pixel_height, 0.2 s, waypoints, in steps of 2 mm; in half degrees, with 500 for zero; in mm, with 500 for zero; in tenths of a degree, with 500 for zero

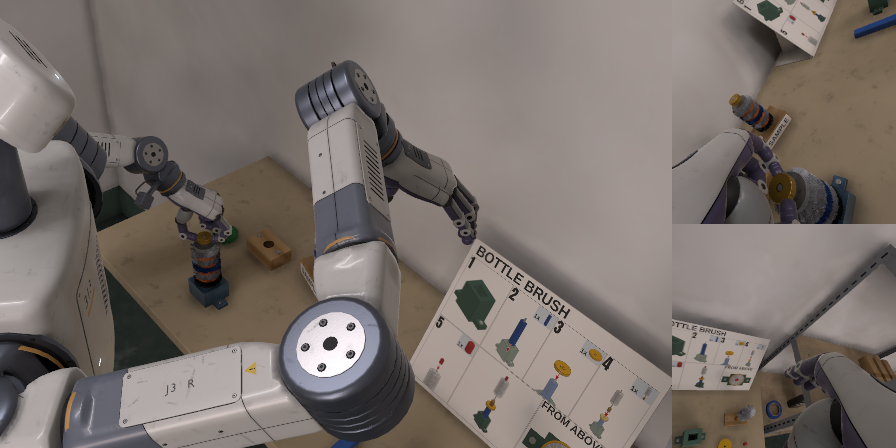R 119 704 821, 0 100 0, 99 0 12, 96, tips 15 -12 123, 21 106 124, 4 106 125, -13 107 122, -28 104 102. L -227 1171 1303, -1 100 1, -100 -1 5, 12, tips 18 -28 106, 17 -65 108, 7 -45 63, -10 -42 56, -22 -41 51. Base. Camera 2116, 2 65 76, 100 -3 0

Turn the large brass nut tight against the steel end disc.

R414225706 L204241473500542500488t500495498i501507497m500500501r499500501l501501500 B500500500
